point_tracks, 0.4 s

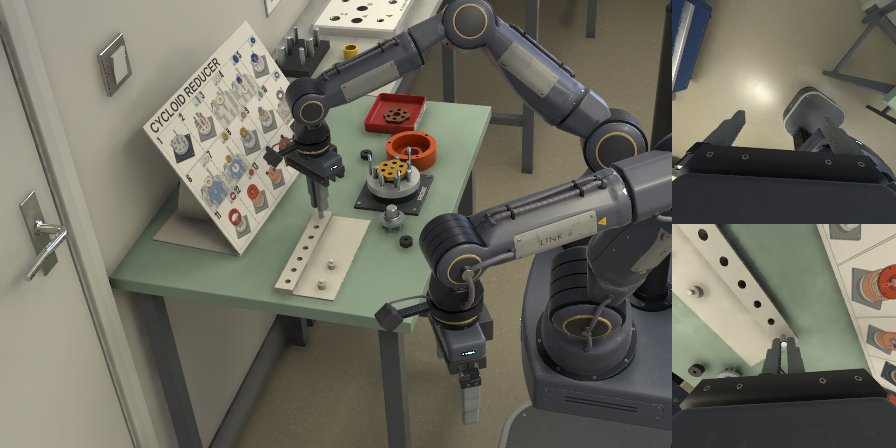R -31 -41 1929, 9 79 61, -67 -41 63, 8. L 159 206 1330, 9 79 61, -19 -59 79, 110. Base. Camera 1186, -9 -79 -61
0: (312.1, 148.9, 1.856)
1: (323.5, 204.3, 1.920)
2: (313.8, 198.5, 1.938)
10: (454.2, 313.1, 1.257)
11: (442.5, 346.0, 1.381)
12: (470.4, 416.5, 1.279)
base: (0.000, 0.000, 0.000)

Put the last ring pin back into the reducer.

0: (309.8, 131.3, 1.832)
1: (320.0, 187.1, 1.899)
2: (313.1, 183.0, 1.911)
10: (454.0, 313.2, 1.257)
11: (442.4, 346.1, 1.381)
12: (470.2, 416.6, 1.279)
